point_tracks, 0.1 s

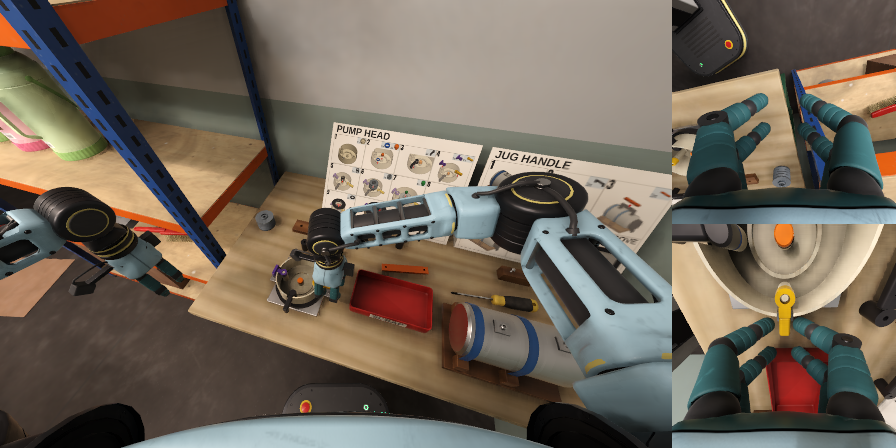R -9 157 571, 4 64 77, 29 -74 61, 18, tips 19 -17 131, 19 17 132, -19 16 131, -19 -17 131. L -386 125 508, 0 63 77, -87 -37 31, 32, tips 19 24 131, 19 -24 131, -19 -24 131, -19 24 131. Base. Camera 598, 0 -64 -77
0: (328.7, 260.7, 0.480)
1: (329.2, 292.1, 0.560)
2: (333.7, 278.5, 0.583)
3: (0.019, -0.017, 0.131)
4: (0.019, 0.017, 0.132)
5: (-0.019, 0.016, 0.131)
6: (-0.019, -0.017, 0.131)
10: (124.8, 249.7, 0.415)
11: (155.9, 273.5, 0.516)
12: (170.8, 284.0, 0.500)
13: (0.019, 0.024, 0.131)
14: (0.019, -0.024, 0.131)
15: (-0.019, -0.024, 0.131)
16: (-0.019, 0.024, 0.131)
base: (0.000, 0.000, 0.000)

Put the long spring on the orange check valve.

0: (328.5, 257.2, 0.468)
1: (329.1, 289.7, 0.549)
2: (333.7, 276.0, 0.572)
4: (0.019, 0.018, 0.131)
5: (-0.019, 0.017, 0.131)
6: (-0.019, -0.016, 0.132)
10: (135.1, 247.2, 0.420)
11: (164.3, 270.8, 0.521)
12: (179.1, 281.2, 0.505)
